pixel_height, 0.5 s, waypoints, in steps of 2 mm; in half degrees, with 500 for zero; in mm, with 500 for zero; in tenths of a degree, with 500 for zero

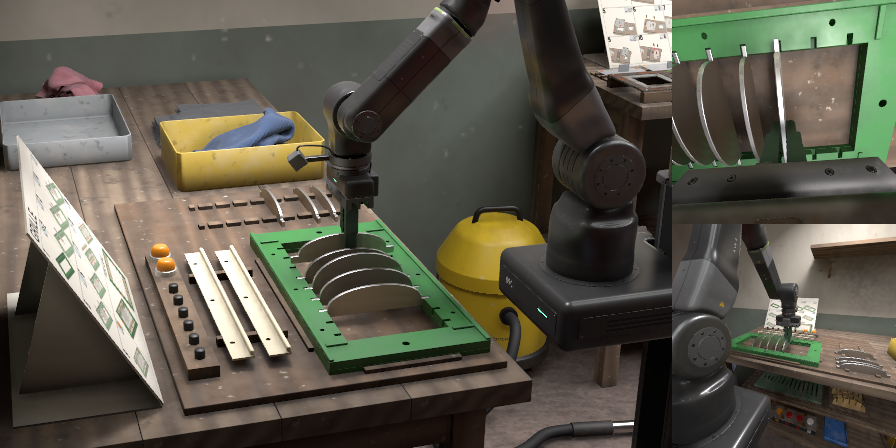R 24 694 1708, 0 100 0, -29 0 96, 5. Base. Camera 1625, 0 36 93, 100 0 0

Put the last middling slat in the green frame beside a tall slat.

R347238466500500500495 B500500500
